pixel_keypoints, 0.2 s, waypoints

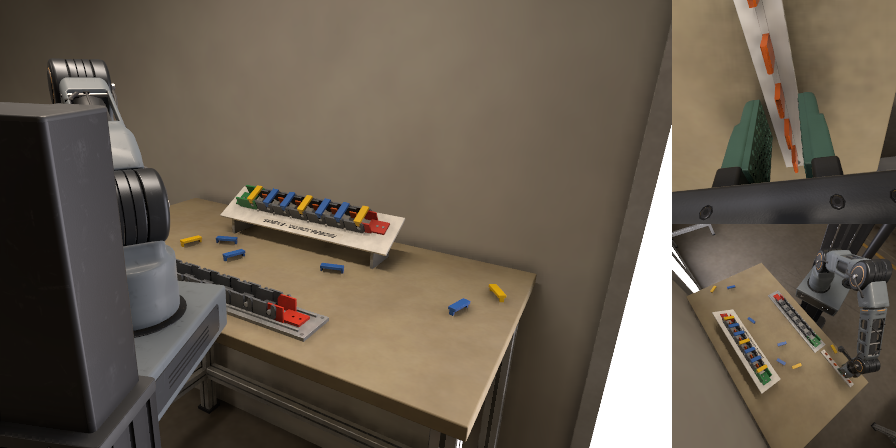R -625 25 1210, -3 95 32, -50 27 -82, 23. Base. Camera 489, 3 -95 -33

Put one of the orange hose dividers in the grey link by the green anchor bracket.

R246451503256518496248521511 B500500500
